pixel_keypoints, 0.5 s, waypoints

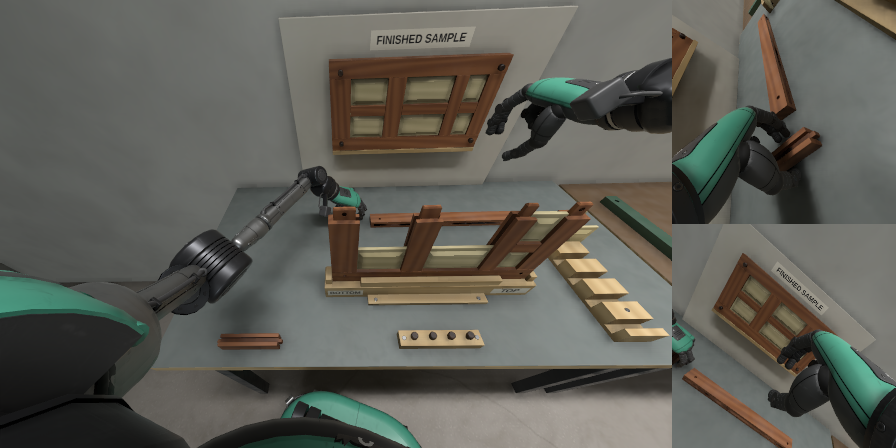R 293 -146 392, -5 32 94, -16 -94 31, 39, tips 15 20 124, 24 74 125, 7 73 125, -10 40 66, -21 39 60. L 43 -20 764, 0 56 83, -99 14 -9, 48, tips 15 -16 124, 24 -78 125, 6 -79 125, -10 -40 66, -22 -39 60. Base. Head 18 41. Camera 1325, -3 -69 -72

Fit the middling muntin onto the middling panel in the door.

R738277500671393502660356498t500499500i500501500m499500501l500500500 L513455500507491502516489498t503477498i499512499m498512497l500500500 B500500500 E499500
